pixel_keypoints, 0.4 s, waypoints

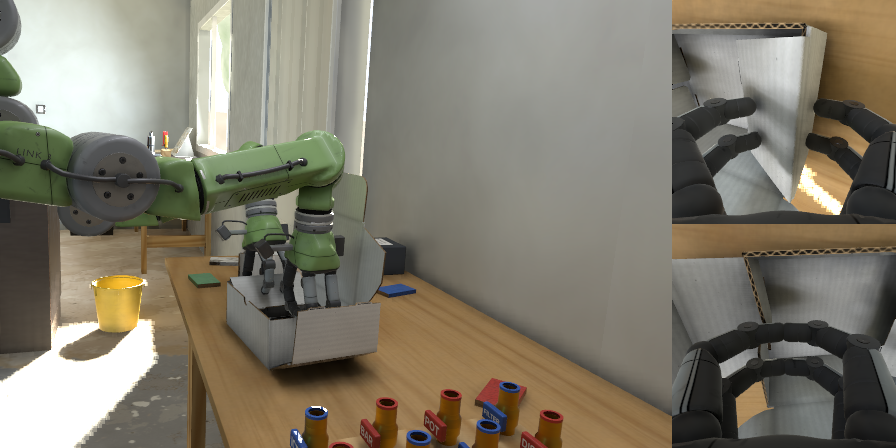R -45 151 910, -7 97 25, -45 -25 86, 0, tips 19 -5 127, 18 5 128, -18 6 128, -18 -5 128. L -123 134 1059, 11 98 -15, -45 18 87, 48, tips 18 32 132, 18 -31 130, -18 -29 131, -18 29 130. Base. Camera 372, 6 -98 -17

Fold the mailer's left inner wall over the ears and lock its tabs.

R475548500471659501466650500t500516489i500474479m500476481r500525480 L427526481430616507439624517t500494498i500508498m500507498r500494498 B500500500
